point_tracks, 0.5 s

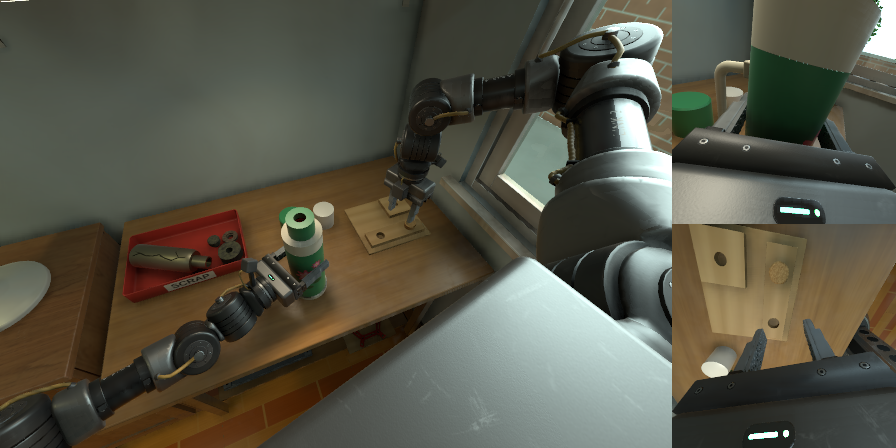R 175 -33 723, 0 65 76, 68 55 -48, 52. L -60 69 633, 70 -55 46, 71 53 -46, 82. Base. Camera 657, 0 -65 -76
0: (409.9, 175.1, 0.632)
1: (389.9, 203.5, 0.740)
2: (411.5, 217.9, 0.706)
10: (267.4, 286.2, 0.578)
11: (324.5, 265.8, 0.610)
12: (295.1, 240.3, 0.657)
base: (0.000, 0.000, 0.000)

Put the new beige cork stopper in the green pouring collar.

0: (420.7, 185.6, 0.708)
1: (400.1, 210.9, 0.813)
2: (422.2, 222.0, 0.784)
10: (267.4, 286.1, 0.579)
11: (322.9, 264.3, 0.612)
12: (296.3, 241.4, 0.655)
